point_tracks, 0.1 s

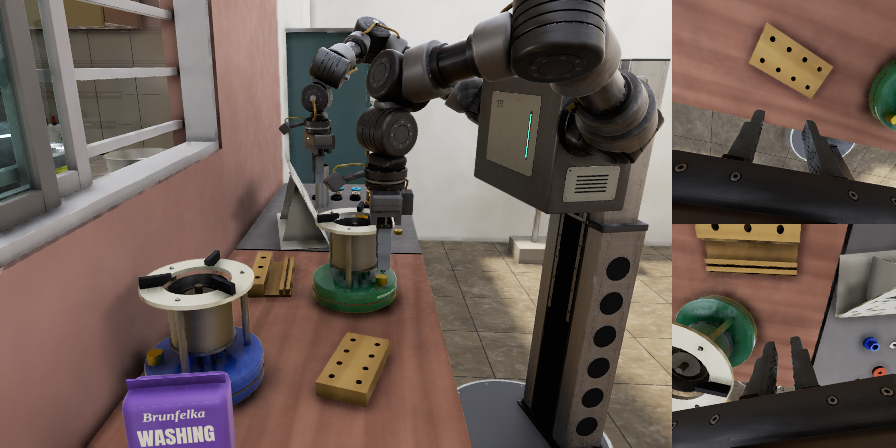R -48 -123 1282, 0 95 31, -29 -30 91, 17. L 79 54 810, 0 95 31, 5 -31 95, 44. Base. Camera 542, 0 -95 -31
0: (316.4, 131.5, 1.245)
1: (318.8, 178.4, 1.265)
2: (315.3, 175.5, 1.299)
10: (383.9, 185.9, 0.772)
11: (381.1, 248.3, 0.840)
12: (382.9, 262.7, 0.779)
base: (0.000, 0.000, 0.000)

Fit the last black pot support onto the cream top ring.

done
